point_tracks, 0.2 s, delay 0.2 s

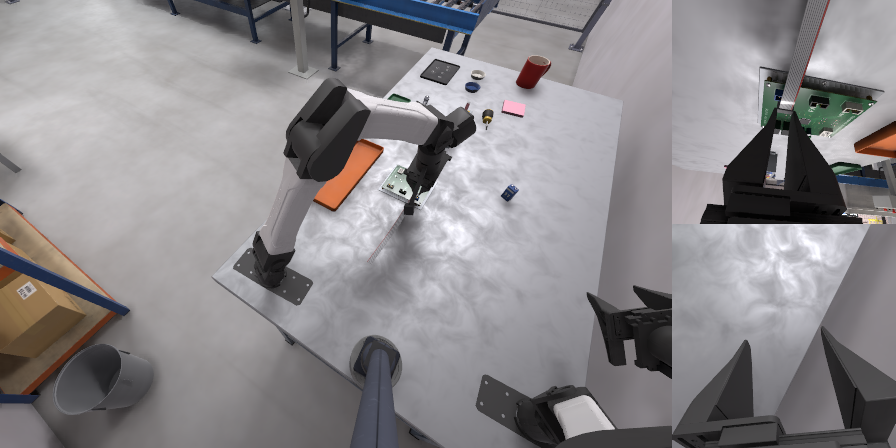R 522 131 513, 15 -14 98, 96 -21 -17, 75. L 225 -92 760, 22 21 95, -83 -47 30, 16. Camera 633, 0 -55 -83
0: (685.3, 325.3, 0.396)
1: (586.0, 297.0, 0.521)
2: (644.1, 288.8, 0.505)
10: (419.0, 173.1, 0.646)
11: (410.3, 187.1, 0.766)
12: (422.2, 192.6, 0.755)

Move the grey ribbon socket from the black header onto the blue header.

10: (419.6, 174.0, 0.648)
11: (412.4, 188.6, 0.766)
12: (421.0, 192.6, 0.759)
